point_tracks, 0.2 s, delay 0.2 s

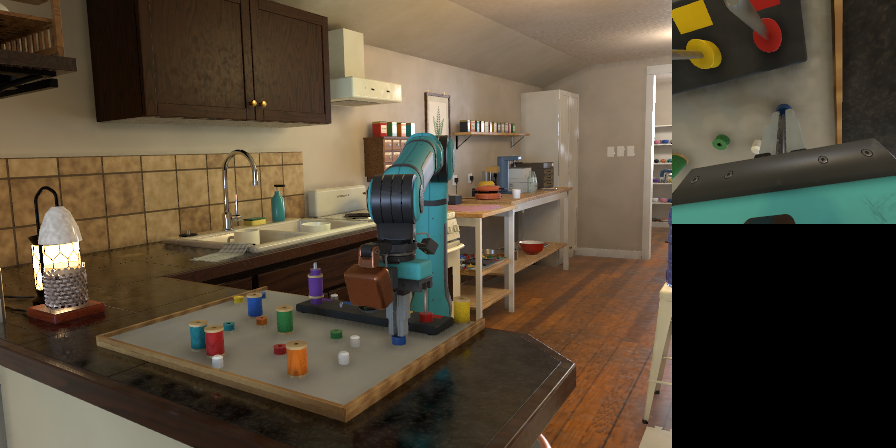R 108 180 975, 4 99 12, 80 4 -59, 7. Camera 337, -4 -99 -12
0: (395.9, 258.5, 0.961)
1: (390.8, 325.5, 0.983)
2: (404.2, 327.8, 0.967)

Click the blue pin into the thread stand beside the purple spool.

0: (394.8, 252.3, 0.962)
1: (391.4, 319.7, 0.982)
2: (401.4, 321.4, 0.970)
